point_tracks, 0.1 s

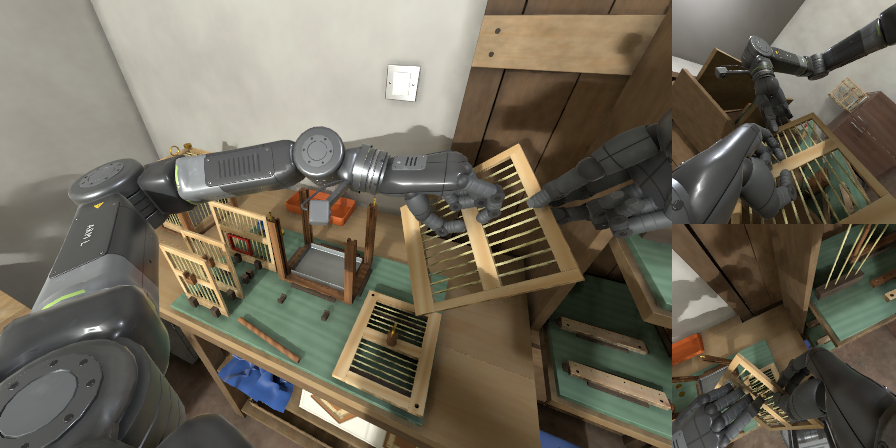R 231 -24 309, -63 39 67, 77 23 59, 1, tips 17 40 124, 21 57 123, 4 55 121, -10 40 66, -21 39 60. L 182 3 368, 71 63 31, -62 37 69, 6, tips 18 -33 106, 18 -63 108, 6 -45 63, -10 -43 56, -22 -42 51. Base. Head 37 37. Camera 1416, -2 -78 -62
0: (711.3, 136.3, 0.229)
1: (541.5, 198.9, 0.303)
2: (547.8, 204.2, 0.315)
3: (0.017, 0.040, 0.124)
4: (0.021, 0.057, 0.123)
5: (0.004, 0.055, 0.121)
6: (-0.010, 0.040, 0.066)
7: (-0.021, 0.039, 0.060)
10: (416.2, 161.8, 0.331)
11: (464.0, 229.1, 0.377)
12: (483.4, 221.7, 0.359)
13: (0.018, -0.033, 0.106)
14: (0.018, -0.063, 0.108)
15: (0.006, -0.045, 0.063)
16: (-0.010, -0.043, 0.056)
17: (-0.022, -0.042, 0.051)
base: (0.000, 0.000, 0.000)
head: (0.652, 0.647)

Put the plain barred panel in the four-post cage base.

0: (711.3, 136.1, 0.229)
1: (541.6, 198.9, 0.303)
2: (547.6, 204.0, 0.315)
3: (0.018, 0.056, 0.118)
4: (0.021, 0.050, 0.120)
5: (0.005, 0.048, 0.117)
7: (-0.022, 0.039, 0.060)
10: (416.1, 161.6, 0.331)
11: (466.1, 228.0, 0.375)
12: (480.8, 222.4, 0.361)
13: (0.017, -0.037, 0.104)
14: (0.019, -0.059, 0.105)
16: (-0.011, -0.043, 0.056)
17: (-0.021, -0.041, 0.052)
